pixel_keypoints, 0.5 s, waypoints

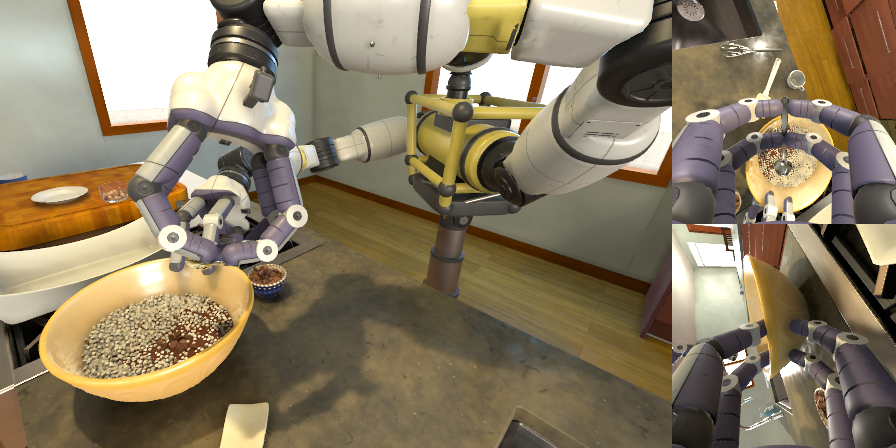R -266 91 646, -4 74 -68, 2 68 74, 26, tips 29 -30 234, 29 22 234, -29 20 234, -29 -25 234. L -143 49 389, -10 99 -13, -86 -15 -49, 5, tips 29 16 210, 29 -14 211, -29 -12 211, -29 13 211. Camera 466, 3 -90 -43

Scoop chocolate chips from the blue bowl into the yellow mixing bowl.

R381502502360561509366576491t500504499i500495499m500496499r500508497 L436409615434541659445539661t500490494i500517491m500516490r500485491
